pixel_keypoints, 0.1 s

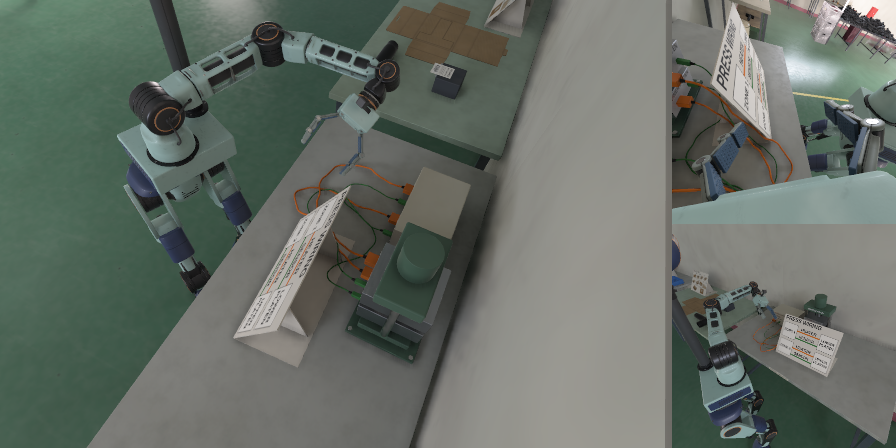R -34 -183 1076, -63 78 6, -76 -59 -28, 126. Base. Camera 1071, 6 -54 -84

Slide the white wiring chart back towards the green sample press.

R513346498508424497463369493 B500500500
